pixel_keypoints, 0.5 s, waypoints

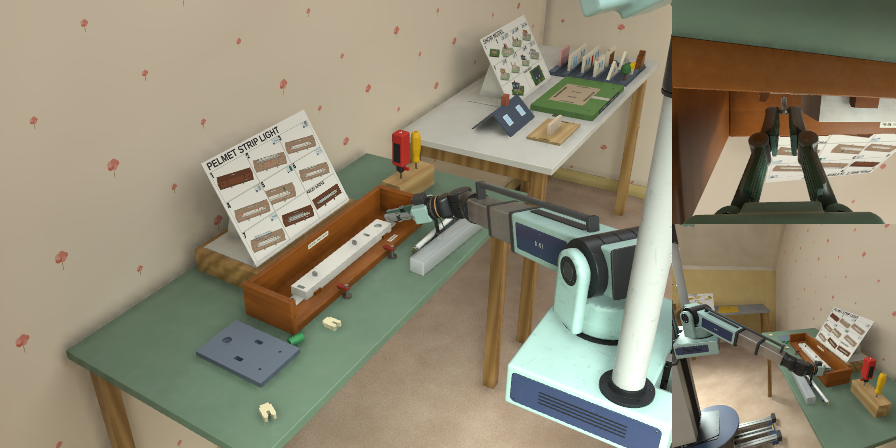R 161 -25 2121, -83 15 54, -38 56 -73, 10. Base. Camera 1107, -5 -86 -50

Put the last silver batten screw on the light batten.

R590475500554482499552488501 B500500500
